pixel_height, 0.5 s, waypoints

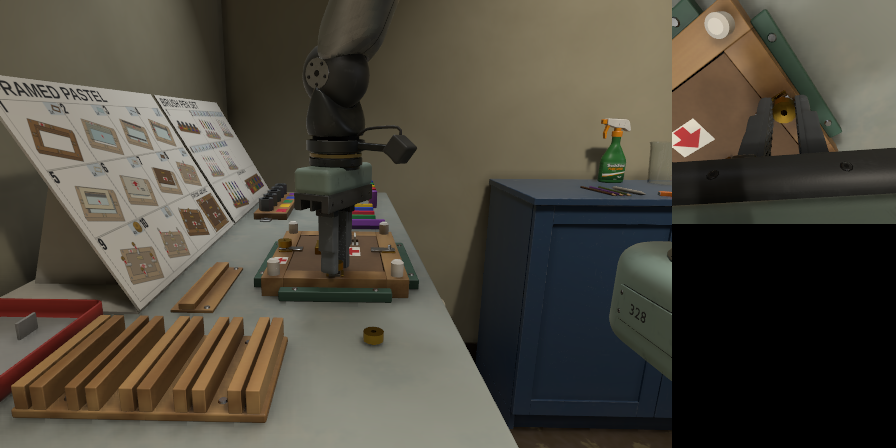R 0 175 525, 0 100 0, -50 0 -86, 18. Base. Camera 219, 0 23 97, 100 0 0

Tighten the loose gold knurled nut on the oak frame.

R334260044500635500482
